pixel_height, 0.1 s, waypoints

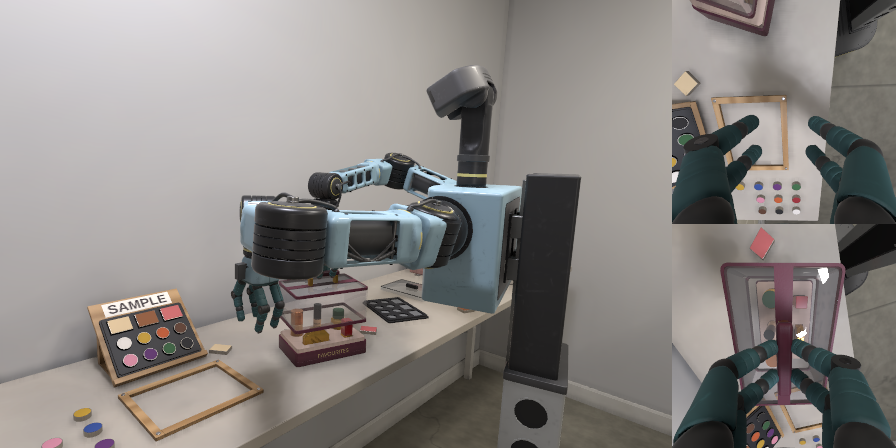R -23 284 1048, 0 100 0, 46 0 -89, 9, tips 18 -12 130, 19 13 131, -19 13 131, -19 -12 130. L -151 325 821, -1 100 3, 68 3 -73, 50, tips 18 33 131, 19 -34 131, -19 -33 131, -19 33 131. Base. Camera 497, 0 15 99, 100 -3 0

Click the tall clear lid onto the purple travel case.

R323280188499500500491t500524487i500463475m500465475r500534477 L256317171500500500499t500500500i500499500m500500500r500499500 B500500500
